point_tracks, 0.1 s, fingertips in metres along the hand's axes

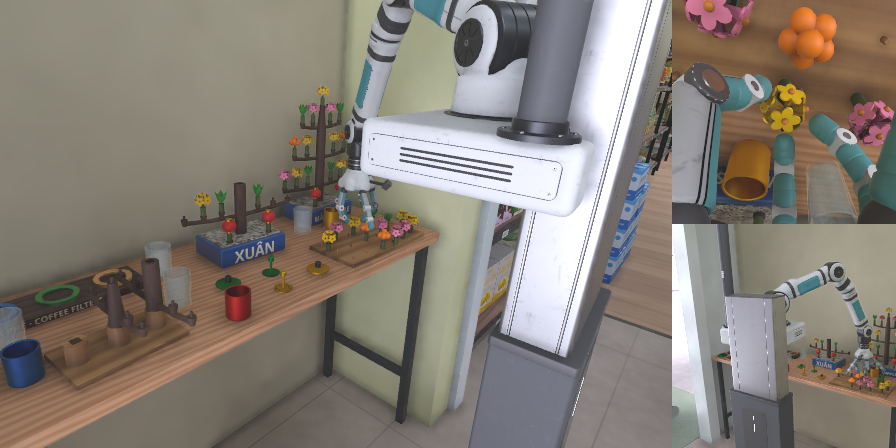R 55 -20 1317, -5 94 35, -100 -3 -5, 41, tips 0 -28 147, 112 -37 129, 17 23 147, -17 23 146, -112 -37 130. Base. Camera 500, 5 -94 -34
0: (356.0, 177.0, 1.275)
1: (363.5, 216.5, 1.318)
2: (343.1, 215.9, 1.315)
3 thumb: (0.000, -0.028, 0.147)
4 index: (0.112, -0.037, 0.129)
5 middle: (0.017, 0.023, 0.147)
6 ring: (-0.017, 0.023, 0.146)
7 little: (-0.112, -0.037, 0.130)
base: (0.000, 0.000, 0.000)

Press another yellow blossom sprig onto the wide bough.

0: (355.8, 178.7, 1.276)
1: (362.4, 218.1, 1.319)
2: (343.9, 217.5, 1.316)
3 thumb: (0.000, -0.024, 0.147)
4 index: (0.114, -0.037, 0.129)
5 middle: (0.014, 0.019, 0.147)
6 ring: (-0.015, 0.020, 0.146)
